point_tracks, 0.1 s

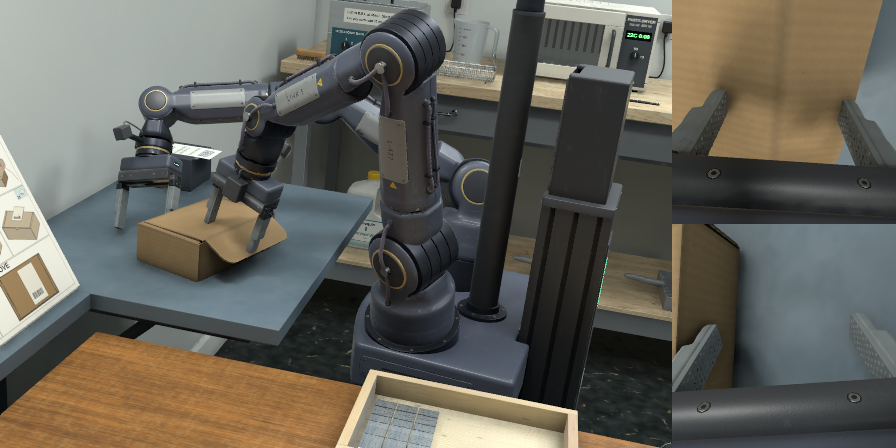R -354 -5 1635, -8 97 -24, -91 3 41, 100. L -180 11 1534, -34 82 46, 79 51 -34, 86. Base. Camera 617, 9 -94 -34
0: (151.2, 158.4, 1.665)
1: (170.2, 219.2, 1.611)
2: (116.7, 221.3, 1.660)
10: (251.0, 170.7, 1.479)
11: (253.9, 245.7, 1.516)
12: (208.1, 213.9, 1.552)
base: (0.000, 0.000, 0.000)

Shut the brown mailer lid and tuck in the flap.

0: (151.5, 157.7, 1.663)
1: (170.9, 218.2, 1.609)
2: (117.0, 220.8, 1.658)
10: (253.8, 176.1, 1.479)
11: (253.3, 251.0, 1.519)
12: (206.6, 214.0, 1.554)
